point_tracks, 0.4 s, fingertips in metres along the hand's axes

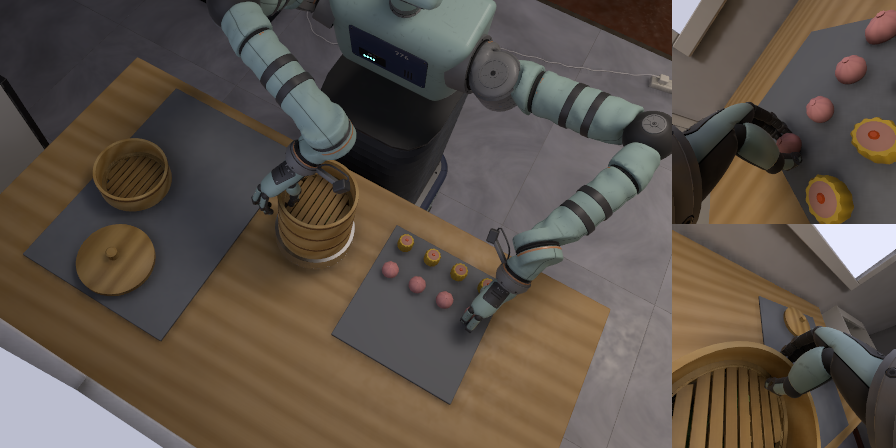R -103 -35 1077, -2 44 90, -95 26 -15, 28, tips 13 19 105, 18 60 105, 3 60 105. L 272 179 1153, -7 44 89, 65 -66 38, 24, tips 13 -22 104, 18 -58 105, 3 -58 104. Base. Camera 1916, 7 -44 -89
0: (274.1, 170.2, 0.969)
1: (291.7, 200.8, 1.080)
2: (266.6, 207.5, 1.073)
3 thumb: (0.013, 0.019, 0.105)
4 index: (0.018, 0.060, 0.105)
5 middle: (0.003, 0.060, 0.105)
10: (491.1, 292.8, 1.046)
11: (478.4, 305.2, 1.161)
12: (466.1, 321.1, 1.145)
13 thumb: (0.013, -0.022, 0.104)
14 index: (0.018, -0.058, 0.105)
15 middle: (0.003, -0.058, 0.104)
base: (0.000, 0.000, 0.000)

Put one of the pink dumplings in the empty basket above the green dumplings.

0: (262.0, 150.4, 0.926)
1: (281.7, 184.4, 1.037)
2: (255.2, 191.4, 1.030)
3 thumb: (0.013, 0.019, 0.104)
4 index: (0.018, 0.059, 0.105)
5 middle: (0.003, 0.060, 0.106)
10: (486.8, 271.1, 0.988)
11: (470.9, 288.8, 1.101)
12: (463.5, 300.1, 1.090)
13 thumb: (0.014, -0.029, 0.102)
14 index: (0.018, -0.051, 0.103)
15 middle: (0.003, -0.056, 0.104)
